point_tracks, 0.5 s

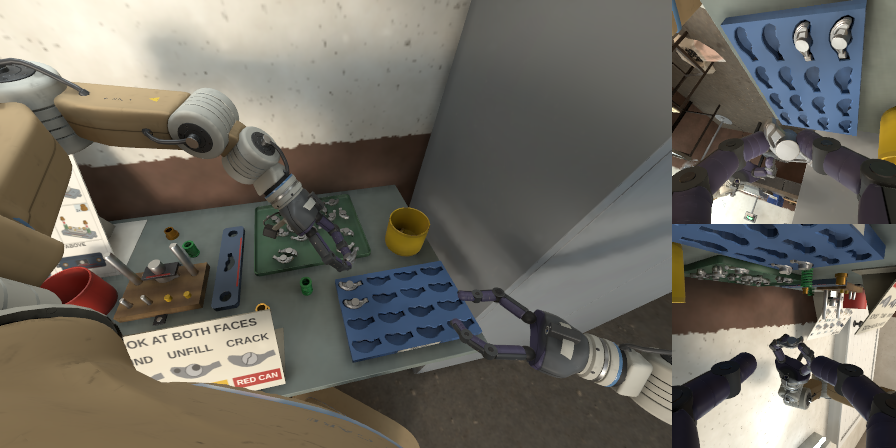R 215 146 407, -85 -24 46, -50 64 -59, 39, tips 0 -28 146, 0 27 146. L 18 63 447, 63 71 31, 8 -46 88, 18, tips 0 17 146, 0 -17 146. Base. Head 25 47. Camera 1347, 0 -68 -73
0: (553.6, 343.0, 0.351)
1: (465.9, 295.5, 0.424)
2: (459.5, 325.4, 0.389)
3: (0.000, -0.028, 0.146)
4: (0.000, 0.027, 0.146)
10: (300.6, 209.7, 0.409)
11: (344.9, 251.1, 0.463)
12: (344.0, 263.0, 0.430)
13: (0.000, 0.017, 0.146)
14: (0.000, -0.017, 0.146)
base: (0.000, 0.000, 0.000)
head: (0.431, 0.820)

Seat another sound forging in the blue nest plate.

0: (554.0, 343.2, 0.351)
1: (466.3, 295.5, 0.424)
2: (459.9, 325.7, 0.389)
3: (0.000, -0.029, 0.146)
4: (0.000, 0.028, 0.146)
10: (331.9, 242.3, 0.388)
11: (353.9, 282.1, 0.465)
12: (350.4, 292.2, 0.450)
13: (0.000, 0.006, 0.142)
14: (0.000, -0.003, 0.141)
head: (0.428, 0.819)
